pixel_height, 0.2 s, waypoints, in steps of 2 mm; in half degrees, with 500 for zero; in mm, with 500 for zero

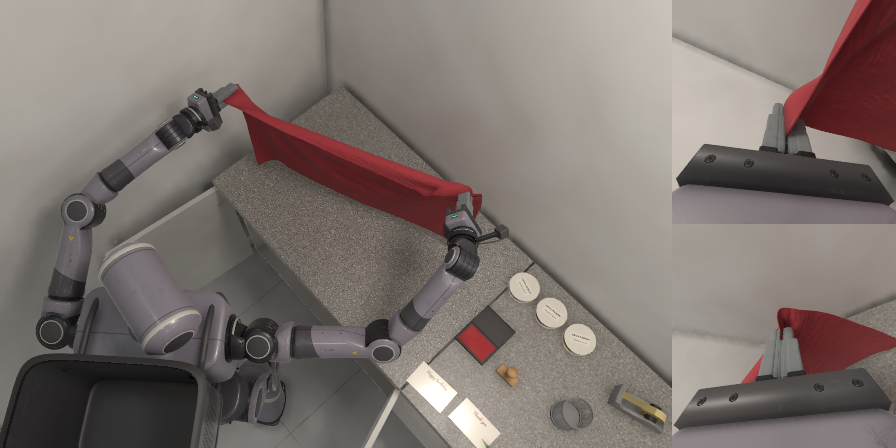R 297 1227 591, 19 36 91, 53 74 -41, 3. L -292 1208 905, 65 15 75, 12 95 -30, 7. Camera 2509, -1 92 39, 100 1 0

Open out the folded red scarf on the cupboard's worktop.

R472192640503504501497 L238085650512500499493
